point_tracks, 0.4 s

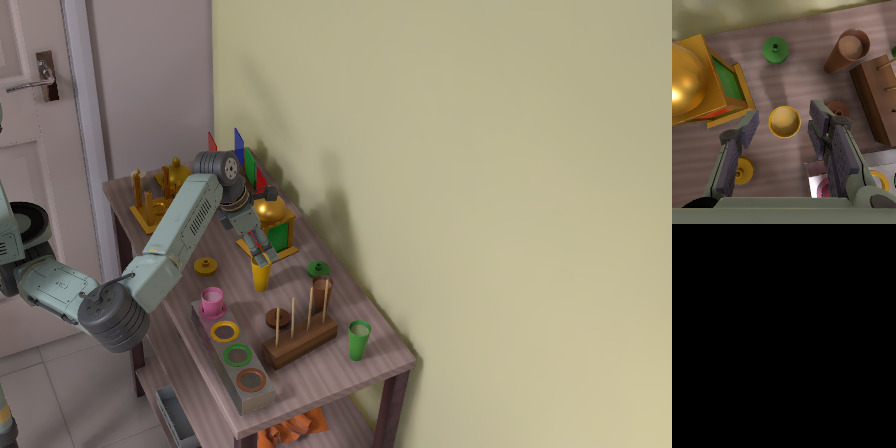R -159 49 1734, 30 64 70, 31 63 -71, 60. Base. Camera 1288, 8 -76 -64
0: (240.0, 209.3, 1.649)
1: (257.0, 233.6, 1.762)
2: (266.2, 257.6, 1.706)
base: (0.000, 0.000, 0.000)

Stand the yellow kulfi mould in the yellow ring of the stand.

0: (240.2, 219.9, 1.666)
1: (257.0, 243.3, 1.779)
2: (266.1, 267.3, 1.722)
